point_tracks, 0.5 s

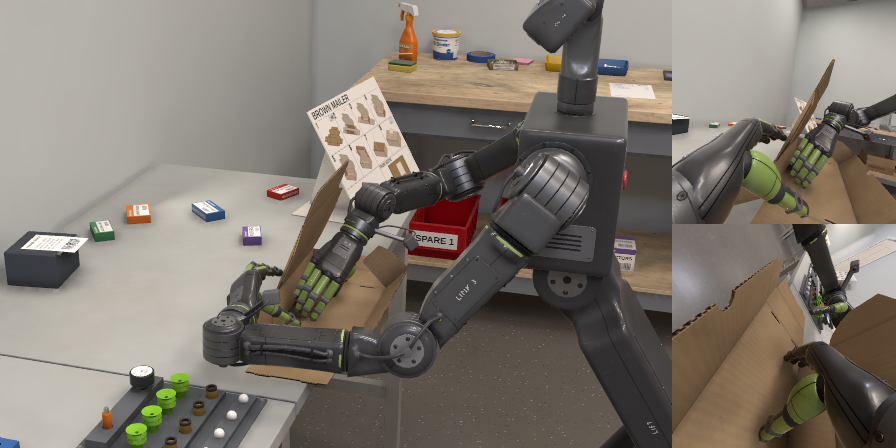R -25 154 1909, -40 81 44, -36 30 -88, 96, tips 15 -13 123, 21 102 125, 4 106 126, -13 107 122, -28 104 102. L -95 128 1757, 60 17 78, 40 79 -47, 96, tips 15 12 123, 22 -93 127, 4 -106 125, -12 -107 122, -28 -105 102. Base. Camera 1704, 1 -93 -36
0: (346.6, 253.1, 1.857)
1: (332.8, 291.3, 1.960)
2: (310.7, 313.3, 1.858)
3: (0.015, -0.013, 0.123)
4: (0.021, 0.102, 0.125)
5: (0.004, 0.106, 0.126)
6: (-0.013, 0.107, 0.122)
7: (-0.028, 0.104, 0.102)
10: (237.1, 286.3, 1.663)
11: (294.4, 321.0, 1.730)
12: (270.3, 268.0, 1.784)
13: (0.015, 0.012, 0.123)
14: (0.022, -0.093, 0.127)
15: (0.004, -0.106, 0.125)
16: (-0.012, -0.107, 0.122)
17: (-0.028, -0.105, 0.102)
base: (0.000, 0.000, 0.000)

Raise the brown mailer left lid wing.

0: (346.3, 259.8, 1.864)
1: (332.8, 298.0, 1.964)
2: (312.3, 319.1, 1.871)
3: (0.023, -0.001, 0.126)
4: (0.023, 0.092, 0.128)
5: (0.004, 0.106, 0.125)
6: (-0.012, 0.107, 0.122)
7: (-0.028, 0.105, 0.102)
10: (238.4, 297.8, 1.658)
11: (305.8, 310.6, 1.724)
12: (265.7, 269.8, 1.779)
14: (0.021, -0.098, 0.126)
16: (-0.012, -0.106, 0.122)
